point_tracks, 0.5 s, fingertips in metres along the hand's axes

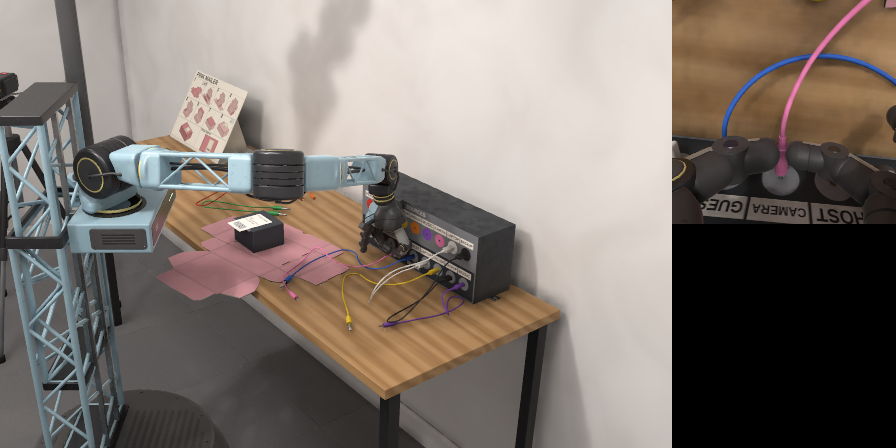R 163 83 2350, 16 85 51, -63 -30 71, 4, tips 0 -16 159, 30 95 177, 0 11 161, -30 95 176. Base. Camera 1112, 0 -91 -42
0: (385.9, 216.5, 2.289)
1: (394.1, 253.0, 2.342)
2: (388.5, 250.3, 2.359)
3 thumb: (0.000, -0.016, 0.159)
4 index: (0.030, 0.095, 0.177)
5 middle: (0.000, 0.011, 0.161)
6 ring: (-0.030, 0.095, 0.176)
base: (0.000, 0.000, 0.000)

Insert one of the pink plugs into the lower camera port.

0: (387.4, 215.9, 2.292)
1: (395.2, 252.2, 2.345)
2: (390.5, 250.0, 2.360)
3 thumb: (0.000, 0.001, 0.147)
4 index: (0.030, 0.094, 0.177)
5 middle: (0.000, -0.014, 0.143)
6 ring: (-0.030, 0.094, 0.176)
